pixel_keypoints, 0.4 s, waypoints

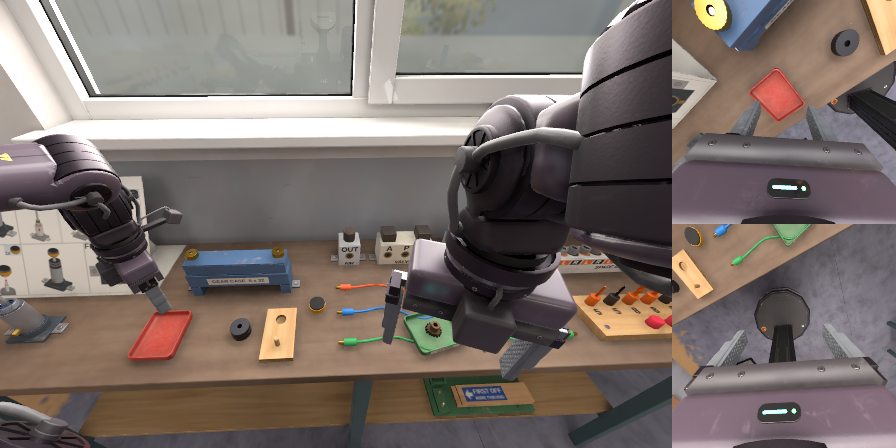R 117 130 271, 0 80 60, 95 18 -25, 110. L -357 142 507, -1 80 60, 74 41 -53, 66. Base. Camera 549, 0 -80 -60

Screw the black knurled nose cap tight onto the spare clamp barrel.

R649564500548655500677710501 L377568563405645556383609552 B500500500
